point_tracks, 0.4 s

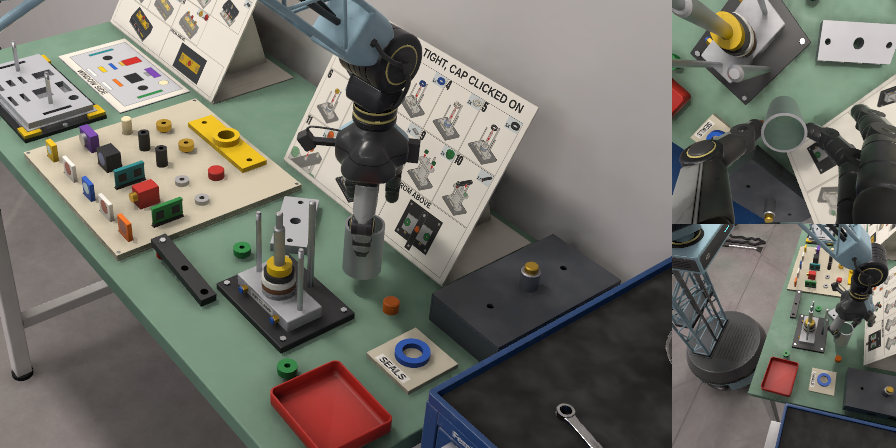R 43 3 1463, -5 80 60, 14 -59 80, 52, tips 0 -38 175, 30 95 176, 0 37 178, -30 95 176. Base. Camera 981, 4 -80 -60
0: (370.4, 154.9, 1.391)
1: (361.8, 239.6, 1.434)
2: (367.4, 210.5, 1.491)
3: (0.000, -0.038, 0.175)
4: (0.030, 0.095, 0.176)
5: (0.000, 0.037, 0.178)
6: (-0.030, 0.095, 0.176)
base: (0.000, 0.000, 0.000)

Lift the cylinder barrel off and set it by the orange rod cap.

0: (369.1, 160.9, 1.397)
1: (361.9, 242.1, 1.446)
2: (366.3, 218.6, 1.491)
3: (0.000, -0.020, 0.170)
4: (0.030, 0.095, 0.175)
5: (0.000, 0.007, 0.169)
6: (-0.030, 0.094, 0.176)
